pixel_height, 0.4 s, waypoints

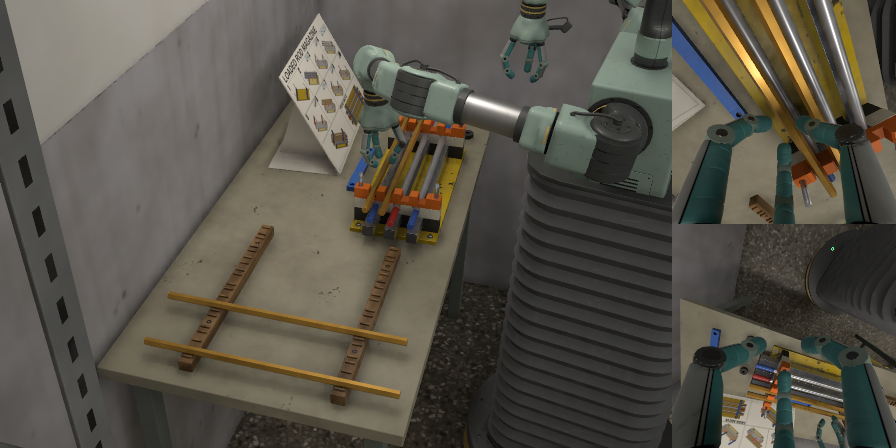R 465 884 1870, 0 100 0, -43 0 -90, 46, tips 0 -31 147, 27 15 147, -27 16 147. L 105 1012 1674, 10 99 -3, 96 -10 -27, 32, tips 0 24 147, 21 -12 146, -21 -12 147. Base. Camera 1119, 0 58 81, 100 0 0

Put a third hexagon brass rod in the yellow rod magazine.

R524071235500500501501t500501500i500499500m501499500 L373140183488462508501t500499500i500499500m500500500 B500500500
